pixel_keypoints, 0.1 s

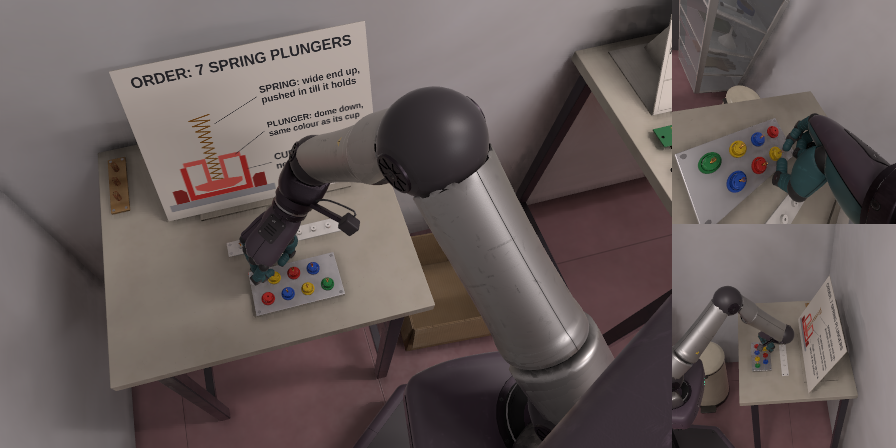R -109 80 941, -5 47 88, -69 62 -37, 4, tips 18 32 107, 18 59 108, 7 43 72, -10 41 64, -21 39 58. Base. Camera 898, -2 -47 -88

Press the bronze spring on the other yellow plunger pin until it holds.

R437517505443561501435571503t500501500i500501500m500500502r500500500l500500502 B500500500
